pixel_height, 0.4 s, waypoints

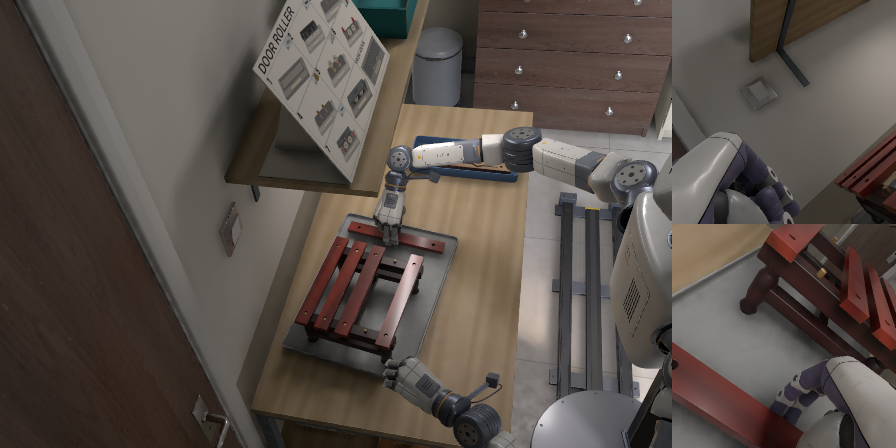R 14 1468 1233, -1 100 -3, -37 -3 -93, 30, tips 15 24 125, 24 69 126, 7 69 126, -10 40 59, -21 40 54. L -11 1282 704, -55 67 50, 50 74 -45, 0, tips 21 -44 81, 18 -48 124, 6 -44 74, -10 -40 66, -22 -38 59. Base. Camera 1504, -8 75 66, 99 10 0

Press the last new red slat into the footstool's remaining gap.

R393215114459500516485t501511498i499495499m500495499r499501497l500502497 L393370222t500499500i500500500m500500500r500500500l500500501 B500500500
